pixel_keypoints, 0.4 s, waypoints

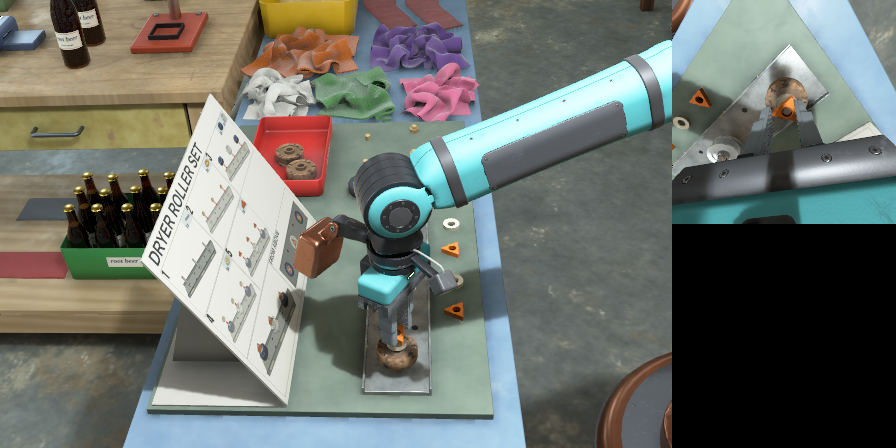R 84 143 1117, 7 80 60, -56 53 -64, 28. Camera 882, -7 -80 -60

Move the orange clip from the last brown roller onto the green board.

R572528472577625466568638482
